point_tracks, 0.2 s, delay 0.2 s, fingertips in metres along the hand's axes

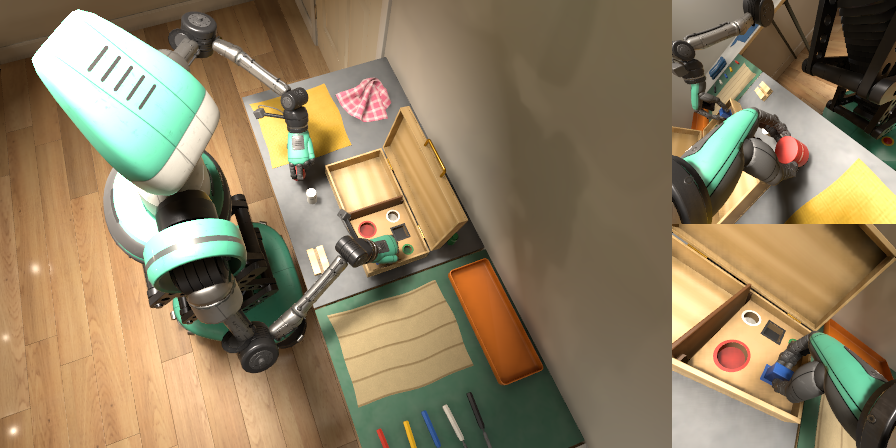R 124 78 1241, -3 30 95, 94 -31 13, 15, tips 15 31 125, 24 61 125, 6 61 125, -10 43 56, -22 42 51. L -118 -170 1318, 0 37 93, -8 -92 37, 37, tips 15 -20 124, 24 -72 126, 6 -72 125, -10 -42 56, -22 -42 51. Base. Camera 1230, 0 -38 -93
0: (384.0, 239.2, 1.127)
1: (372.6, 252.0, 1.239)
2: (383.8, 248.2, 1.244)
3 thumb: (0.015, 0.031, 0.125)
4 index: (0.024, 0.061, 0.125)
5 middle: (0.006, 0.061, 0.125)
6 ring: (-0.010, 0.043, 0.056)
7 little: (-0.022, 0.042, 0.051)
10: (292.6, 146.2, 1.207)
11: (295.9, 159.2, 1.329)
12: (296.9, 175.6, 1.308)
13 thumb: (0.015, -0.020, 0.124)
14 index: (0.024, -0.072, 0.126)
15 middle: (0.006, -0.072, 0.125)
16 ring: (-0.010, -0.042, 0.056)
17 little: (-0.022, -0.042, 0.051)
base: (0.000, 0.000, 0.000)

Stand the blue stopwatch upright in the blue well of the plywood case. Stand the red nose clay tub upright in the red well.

0: (384.1, 239.4, 1.128)
1: (371.4, 252.6, 1.240)
2: (385.2, 247.9, 1.245)
3 thumb: (0.016, 0.026, 0.124)
4 index: (0.024, 0.066, 0.125)
5 middle: (0.006, 0.066, 0.125)
6 ring: (-0.010, 0.041, 0.057)
7 little: (-0.021, 0.042, 0.051)
10: (292.7, 146.2, 1.207)
11: (296.1, 161.3, 1.326)
12: (296.8, 173.5, 1.310)
13 thumb: (0.016, -0.036, 0.121)
14 index: (0.023, -0.064, 0.124)
15 middle: (0.006, -0.063, 0.123)
17 little: (-0.021, -0.042, 0.051)
